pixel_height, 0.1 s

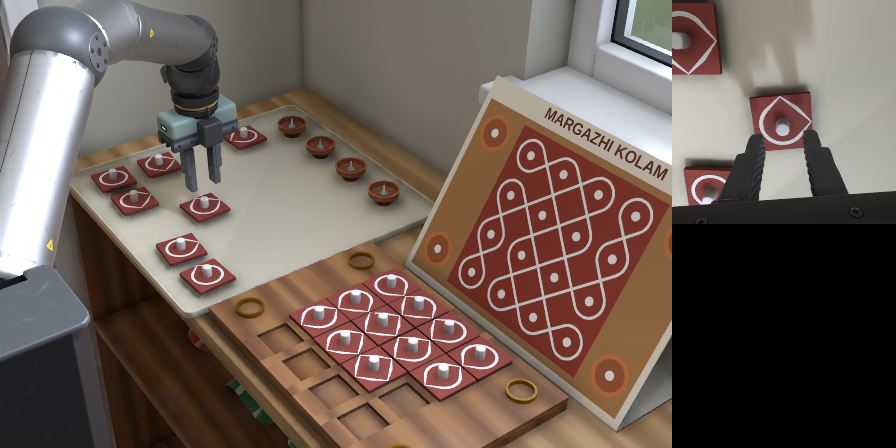R -207 786 1287, 0 100 0, 79 0 61, 31. Camera 851, 0 56 83, 100 0 0

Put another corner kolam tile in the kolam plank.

R202183056500500500500
